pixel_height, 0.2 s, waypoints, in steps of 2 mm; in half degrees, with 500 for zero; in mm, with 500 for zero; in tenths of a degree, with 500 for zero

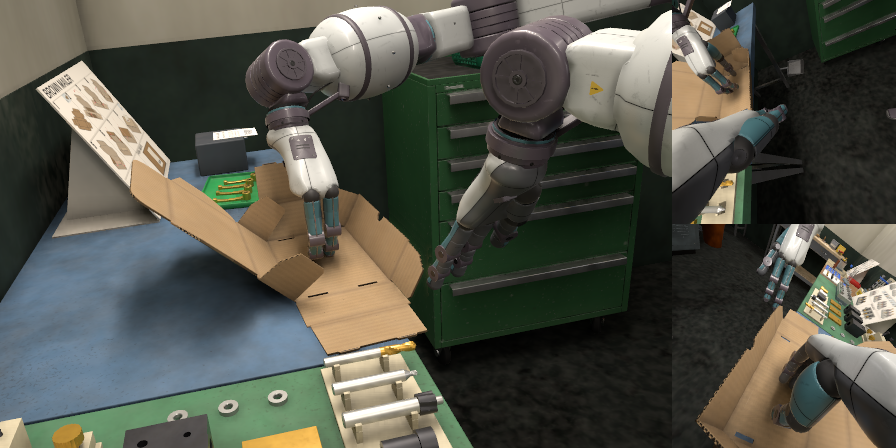R -57 366 849, -4 99 15, 23 16 -96, 38, tips 21 29 154, 30 87 154, 6 87 154. L 177 340 582, 19 93 -32, 51 -37 -78, 35, tips 73 -128 92, 38 -178 119, 7 -190 126. Base. Camera 1243, -3 38 92, 100 9 0

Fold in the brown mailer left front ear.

R319244431502500500509t500500500i502518502m500500500 L497293450500500499500t500500501m499500499 B500500500
